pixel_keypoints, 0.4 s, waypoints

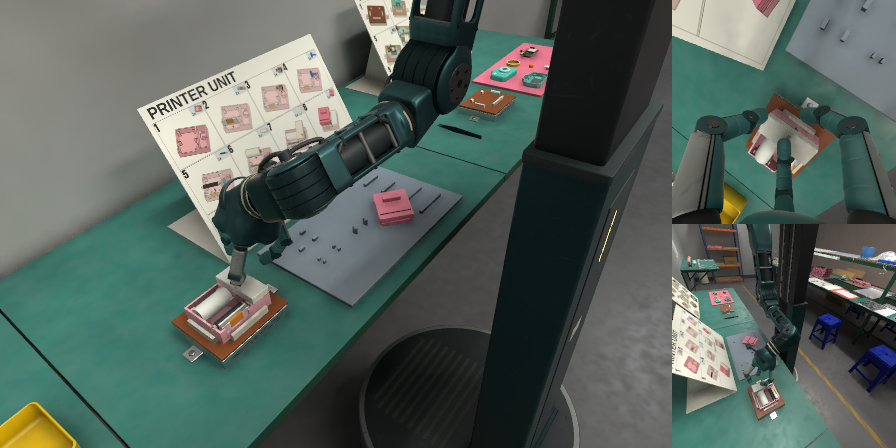R -141 57 770, -20 62 76, 75 60 -29, 42, tips 0 -30 152, 26 15 152, -23 14 151. Base. Camera 590, -7 -78 -62

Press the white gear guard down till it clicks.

R417489512397541512426580511t500500500i501500500m493503503 B500500500
